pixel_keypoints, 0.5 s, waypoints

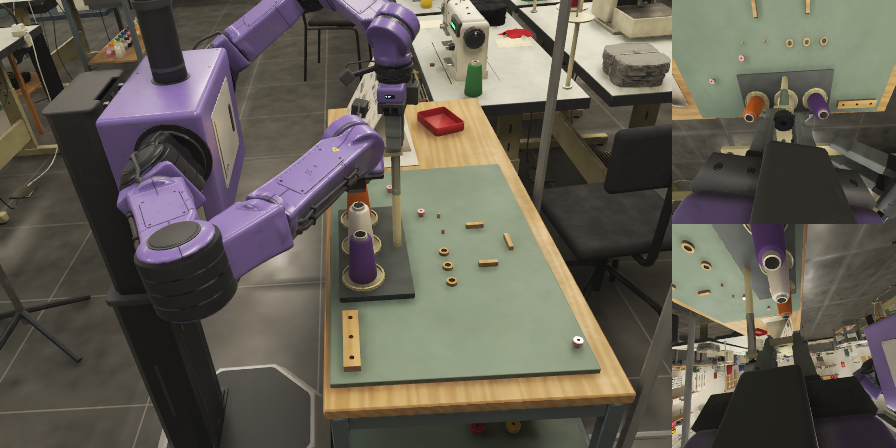R 37 -88 1043, 6 12 99, -100 8 5, 26. L 116 -166 1103, 8 82 57, -24 57 -78, 28. Base. Camera 1589, -8 -82 -57

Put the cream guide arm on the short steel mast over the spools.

R517405500524427500514428499 L557286501563384497554365505 B500500500
